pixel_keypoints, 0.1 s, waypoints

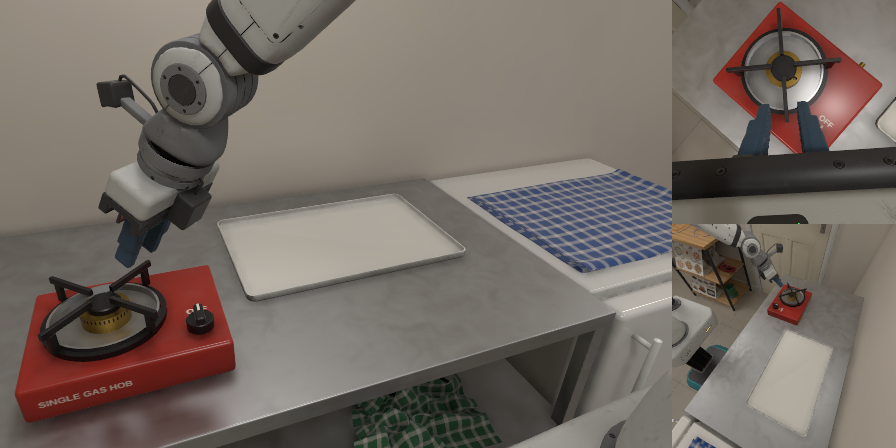R -219 25 536, -49 67 56, 38 -41 82, 25. Camera 464, 3 -88 -47

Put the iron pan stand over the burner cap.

done
